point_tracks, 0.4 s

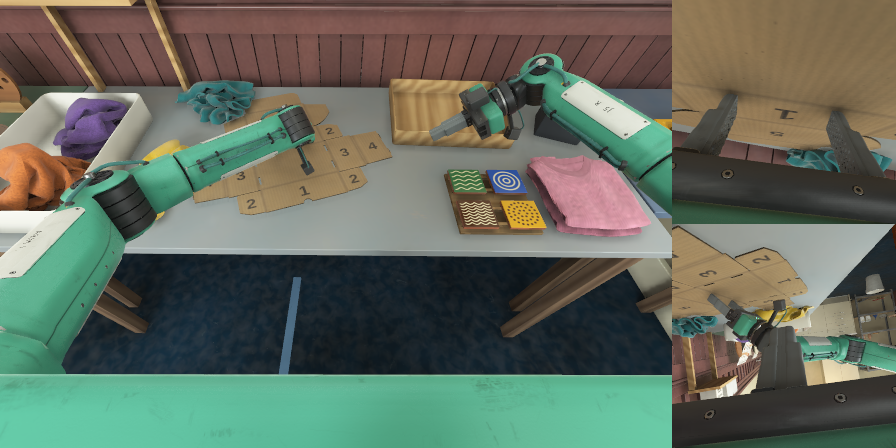R 221 -199 667, -84 38 38, 10 80 -59, 0. L -134 -231 865, -21 -9 97, -95 25 -18, 80. Base. Head 0 54. Camera 1343, 0 -59 -81
0: (491.9, 103.8, 0.622)
1: (434.0, 129.8, 0.673)
2: (436.6, 135.5, 0.662)
10: (290.9, 134.1, 0.748)
11: (270.7, 145.7, 0.856)
12: (305.0, 138.7, 0.874)
base: (0.000, 0.000, 0.000)
head: (0.001, 0.941)

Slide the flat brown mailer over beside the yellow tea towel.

0: (491.5, 103.7, 0.623)
1: (433.7, 129.7, 0.674)
2: (436.4, 135.4, 0.663)
10: (294.8, 145.0, 0.734)
11: (275.0, 155.2, 0.844)
12: (310.1, 149.1, 0.860)
